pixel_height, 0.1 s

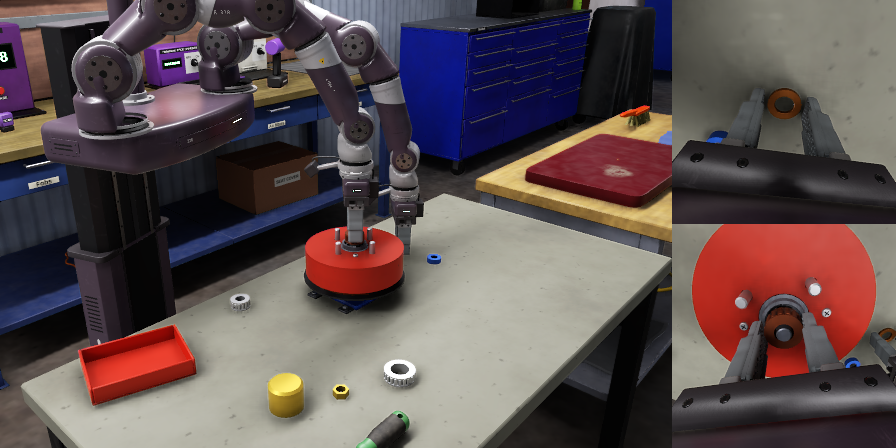R 35 530 1190, -1 100 0, -3 0 100, 40. L 156 655 1388, 0 100 0, -3 0 100, 42. Base. Camera 668, 0 40 92, 100 1 0

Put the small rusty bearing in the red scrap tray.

R354225150500500500460 L401242018500502500500 B500500500
